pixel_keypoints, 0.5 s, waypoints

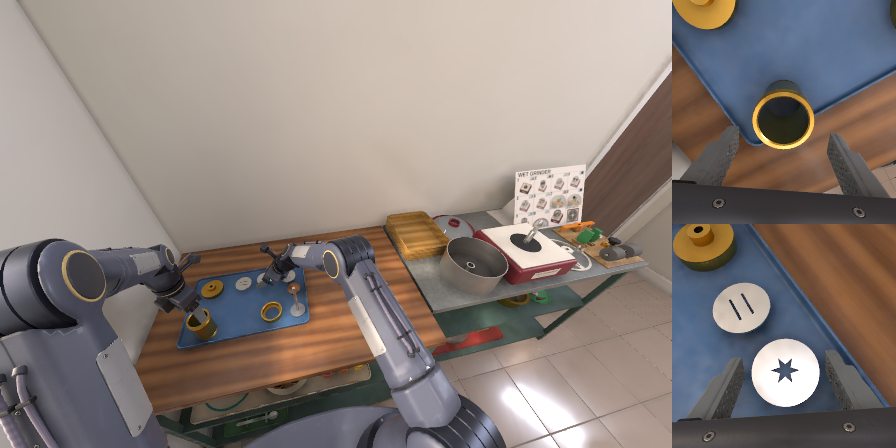R -282 211 884, -65 47 60, 24 -62 75, 71. L -426 260 658, 0 77 64, 92 26 -31, 78. Base. Camera 754, 0 -77 -64

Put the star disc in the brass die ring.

R443562500424589508432568493 L336594501367640501344621501 B501500500
